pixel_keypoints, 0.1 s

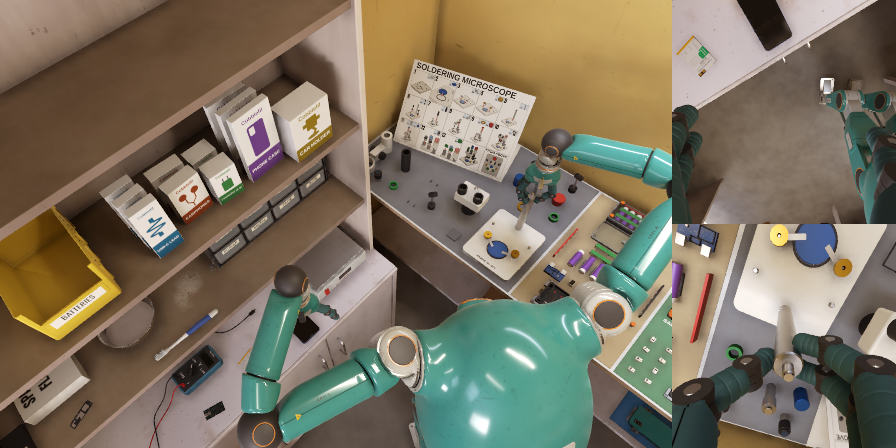R 570 -75 1386, 8 54 84, -94 -24 25, 10, tips 0 -14 145, 12 15 146, -12 13 146. L -75 250 1216, 9 54 83, 98 -21 3, 126, tips 0 75 145, 12 -74 147, -12 -74 147. Base. Camera 1350, -9 -54 -84

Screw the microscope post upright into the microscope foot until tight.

R705421499697461501690458498t500499500i500501500m500501500 L463616500 B500500500
